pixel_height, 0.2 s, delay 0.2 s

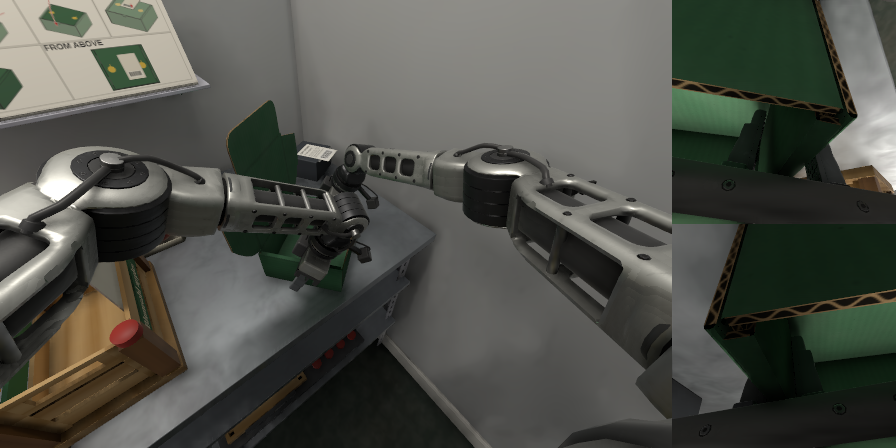R -37 470 516, -44 89 14, -20 5 -98, 17. L -80 468 310, -47 88 1, -20 -9 -98, 36. Base. Head -11 45. Camera 501, 0 70 71, 100 0 0

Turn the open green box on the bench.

R321214031494501503490 L295254100510499499500 B500500500
